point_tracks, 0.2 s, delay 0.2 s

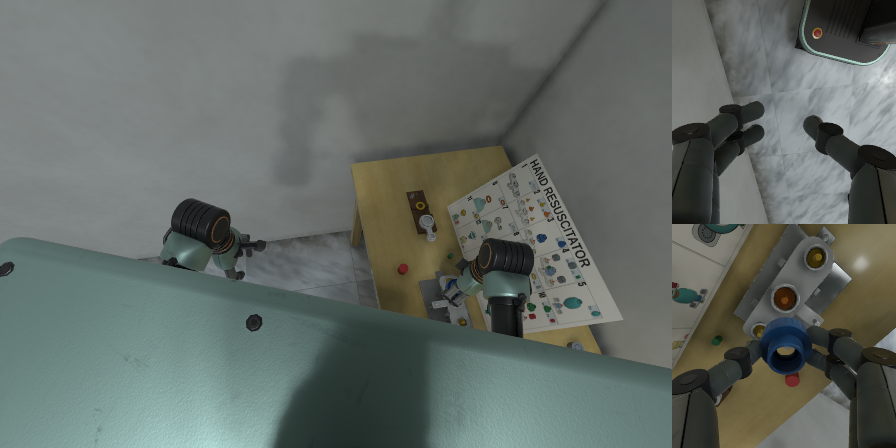R 309 161 751, 0 41 91, -66 68 -31, 36, tips 0 -27 145, 12 27 146, -12 26 146. L -228 95 712, 0 41 91, -3 91 -41, 34, tips 0 26 145, 12 -25 147, -12 -25 146. Base. Camera 1605, 0 -42 -91
0: (476.3, 273.8, 0.642)
1: (461.6, 277.7, 0.760)
2: (449.9, 294.2, 0.742)
3: (0.000, -0.027, 0.145)
4: (0.012, 0.027, 0.146)
5: (-0.012, 0.026, 0.146)
10: (224.2, 245.0, 0.603)
11: (239.4, 273.1, 0.701)
12: (242.9, 251.4, 0.724)
13: (0.000, 0.026, 0.145)
14: (0.012, -0.025, 0.147)
15: (-0.012, -0.025, 0.146)
base: (0.000, 0.000, 0.000)

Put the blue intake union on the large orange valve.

0: (480.2, 284.5, 0.660)
1: (463.8, 288.8, 0.775)
2: (455.5, 300.8, 0.762)
3: (0.000, 0.002, 0.134)
4: (0.012, 0.003, 0.138)
5: (-0.012, 0.003, 0.138)
10: (224.3, 245.1, 0.603)
11: (239.4, 273.0, 0.701)
12: (242.9, 251.5, 0.723)
13: (0.000, 0.026, 0.146)
